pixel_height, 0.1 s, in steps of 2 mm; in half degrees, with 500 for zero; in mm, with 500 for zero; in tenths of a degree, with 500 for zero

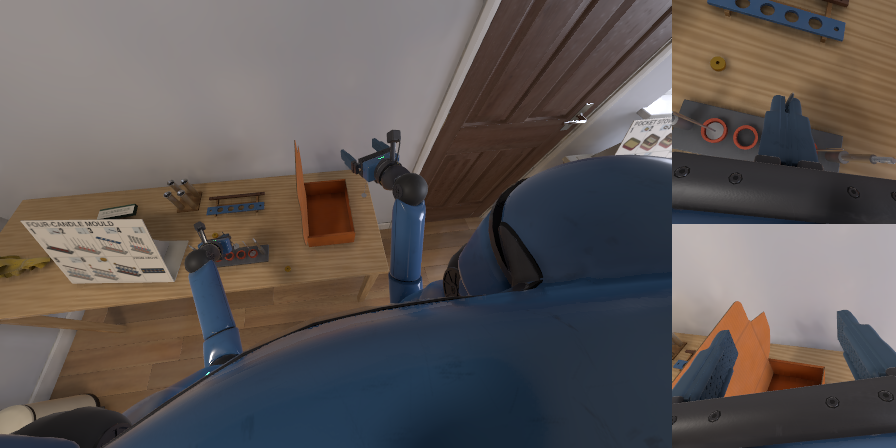R 70 460 509, -43 26 86, 89 0 45, 94. L -425 779 379, -13 71 69, 98 0 20, 2. Base. Camera 1739, 0 87 49, 100 0 0

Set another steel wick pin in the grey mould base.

L216242480500491501498 B500500500
